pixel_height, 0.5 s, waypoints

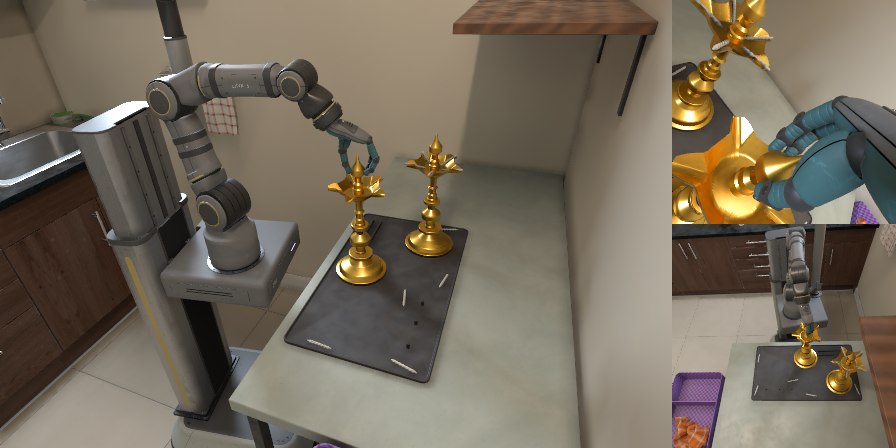R 23 385 811, 1 100 0, 98 -1 -21, 25, tips 12 20 105, 20 58 105, 6 58 105. Base. Camera 660, -3 54 84, 100 6 0

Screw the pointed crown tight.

R357168274500539500482t504528490i498487496m499487495
